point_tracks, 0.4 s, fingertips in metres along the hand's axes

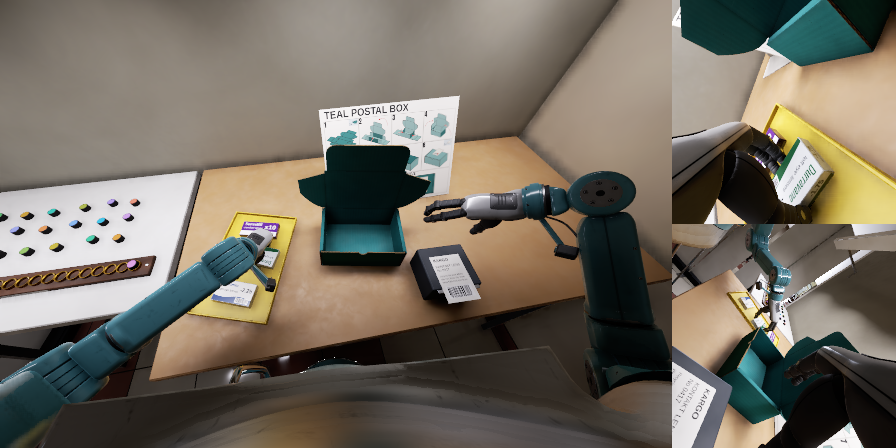R 266 0 515, -20 31 93, -95 -28 -11, 96, tips 15 -12 123, 21 105 124, 4 106 126. L -213 86 625, -31 49 81, -26 78 -57, 50, tips 16 -15 124, 21 -81 125, 4 -81 125. Base. Head -6 54. Camera 1417, 0 -59 -81
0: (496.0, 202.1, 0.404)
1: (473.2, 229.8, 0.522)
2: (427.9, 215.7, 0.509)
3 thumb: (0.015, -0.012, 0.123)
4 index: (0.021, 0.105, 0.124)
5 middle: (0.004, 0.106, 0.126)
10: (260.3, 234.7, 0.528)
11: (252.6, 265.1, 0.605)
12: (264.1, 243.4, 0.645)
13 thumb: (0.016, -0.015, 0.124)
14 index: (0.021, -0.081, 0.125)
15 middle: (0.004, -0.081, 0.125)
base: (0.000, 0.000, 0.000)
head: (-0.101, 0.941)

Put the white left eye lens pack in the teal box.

0: (495.9, 202.1, 0.404)
1: (473.1, 229.7, 0.522)
2: (427.9, 215.7, 0.509)
3 thumb: (0.015, -0.013, 0.123)
10: (272.0, 222.3, 0.487)
11: (262.3, 251.5, 0.572)
12: (274.7, 235.2, 0.603)
13 thumb: (0.016, -0.030, 0.122)
14 index: (0.021, -0.070, 0.124)
15 middle: (0.004, -0.074, 0.124)
